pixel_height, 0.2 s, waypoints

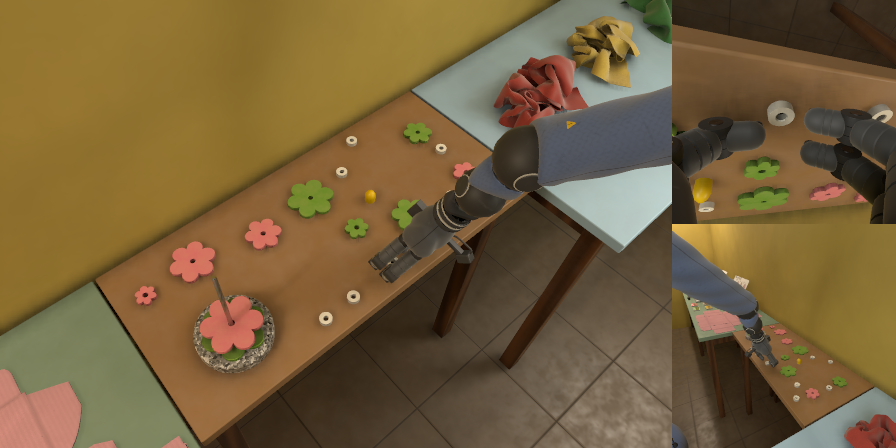R 102 871 542, -43 89 12, -61 -19 -77, 29, tips 0 -26 159, 15 25 160, -15 25 160. Base. Camera 893, 0 82 58, 100 0 0

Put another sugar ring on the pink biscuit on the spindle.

R390258012500500500493t500503500i500495500m500495500
